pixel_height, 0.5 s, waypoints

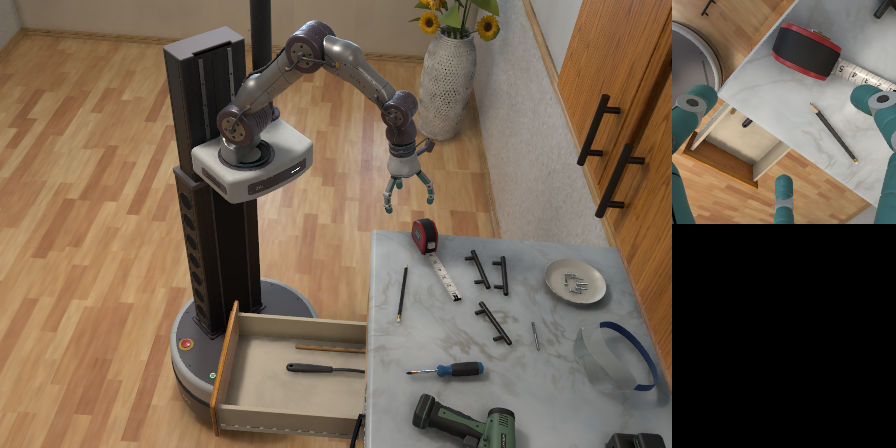R 209 965 1144, 17 98 -8, 20 -12 -97, 96, tips 0 -55 124, 47 27 123, -47 27 123. Camera 1461, 3 68 73, 100 -5 0

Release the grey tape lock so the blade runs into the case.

R420204466500487503501t500500500i500500500m500500500
